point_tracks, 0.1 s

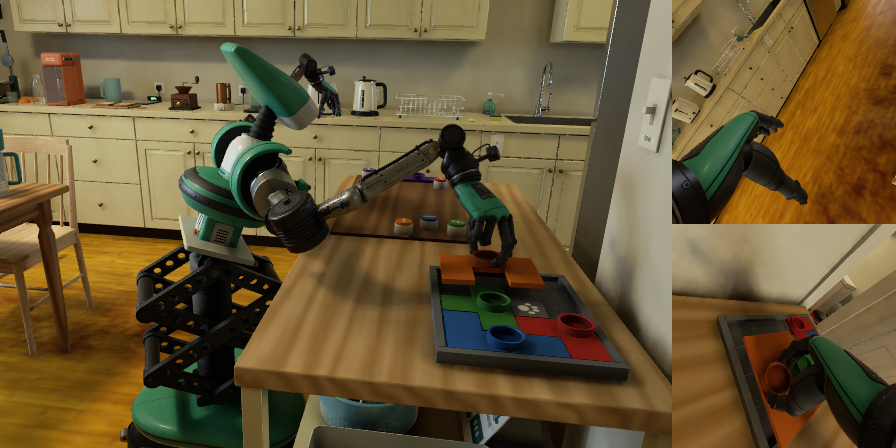R 284 55 958, -1 95 30, 52 27 -81, 46, tips 16 14 124, 24 76 125, 6 75 125, -10 43 56, -22 42 51. L -28 -433 2012, -2 95 32, -66 23 -72, 96, tips 15 12 123, 21 -106 124, 4 -106 125, -12 -107 122, -28 -104 102. Base. Camera 1284, 2 -95 -32
0: (493.0, 190.3, 0.921)
1: (473.1, 247.0, 0.985)
2: (500.1, 258.0, 0.931)
3: (0.016, 0.014, 0.124)
4: (0.024, 0.076, 0.125)
5: (0.006, 0.075, 0.125)
6: (-0.010, 0.043, 0.056)
7: (-0.022, 0.042, 0.051)
10: (328.5, 82.0, 1.974)
11: (318.0, 114.5, 1.970)
12: (337.6, 112.4, 2.053)
13: (0.015, 0.012, 0.123)
14: (0.021, -0.106, 0.124)
15: (0.004, -0.106, 0.125)
16: (-0.012, -0.107, 0.122)
17: (-0.028, -0.104, 0.102)
base: (0.000, 0.000, 0.000)

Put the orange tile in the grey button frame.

0: (493.3, 195.3, 0.929)
1: (475.0, 252.6, 0.984)
2: (495.8, 261.4, 0.943)
3: (0.017, 0.036, 0.121)
4: (0.023, 0.065, 0.123)
5: (0.006, 0.064, 0.122)
6: (-0.011, 0.042, 0.056)
10: (328.5, 82.0, 1.974)
11: (318.0, 114.5, 1.970)
12: (337.6, 112.5, 2.054)
